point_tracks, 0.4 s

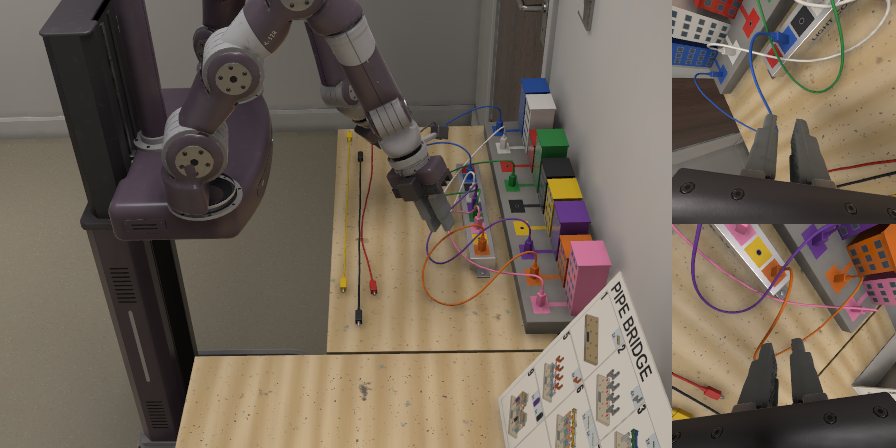R 184 -4 1497, 44 79 43, 75 -7 -65, 18. L 146 -170 1747, 60 36 71, -56 83 5, 18. Base. Camera 1049, -5 -79 -61
0: (412.5, 165.0, 1.446)
1: (430.9, 221.7, 1.509)
2: (448.9, 220.2, 1.484)
10: (372.6, 113.6, 1.661)
11: (400.8, 147.8, 1.748)
12: (411.2, 132.4, 1.746)
base: (0.000, 0.000, 0.000)

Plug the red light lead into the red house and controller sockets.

0: (382.8, 163.7, 1.479)
1: (390.7, 229.7, 1.514)
2: (410.4, 226.5, 1.497)
10: (364.3, 108.2, 1.722)
11: (380.0, 133.3, 1.831)
12: (393.8, 122.4, 1.822)
